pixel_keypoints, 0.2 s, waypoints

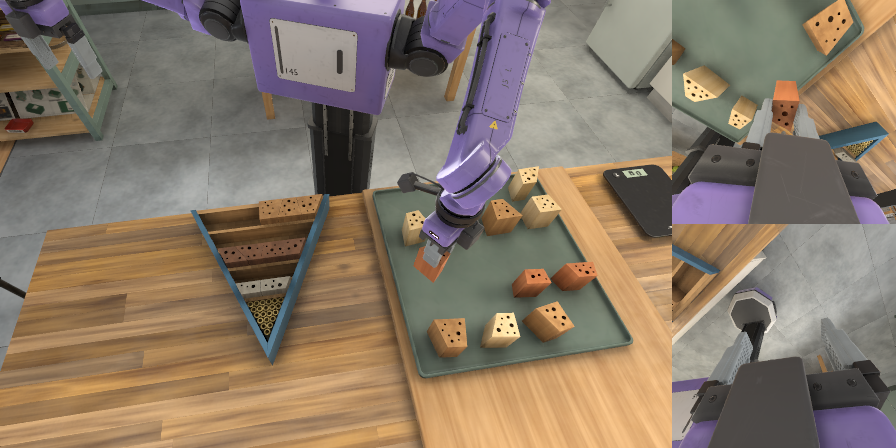R -521 -313 739, 0 56 83, -96 -24 17, 94. L 185 50 678, 1 56 83, -73 56 -38, 31. Base. Camera 787, 0 -56 -83

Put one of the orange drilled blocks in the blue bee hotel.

R195166500 L582476505564537516575532493
